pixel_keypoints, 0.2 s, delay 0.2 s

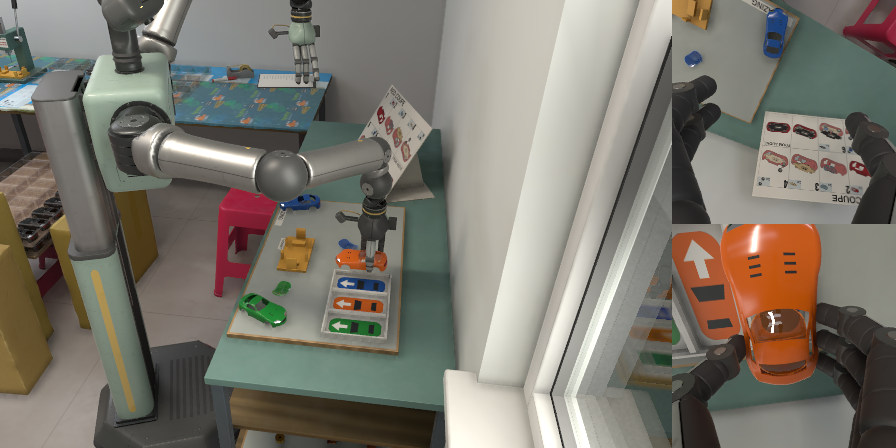R 92 85 1462, -1 78 62, 14 -62 78, 52, tips 0 -38 144, 23 31 146, 0 32 146, -23 32 146. L -101 -453 1664, -2 85 52, -25 -51 83, 103, tips 0 61 145, 23 -60 147, 0 -60 147, -23 -102 129. Base. Camera 995, 2 -83 -55

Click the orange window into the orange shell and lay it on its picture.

R536496503534563503535541497t500534488i500481495m500479495r500480495 L465210500461263502469282497t500501500i500500500m500500500r500501501 B500500500
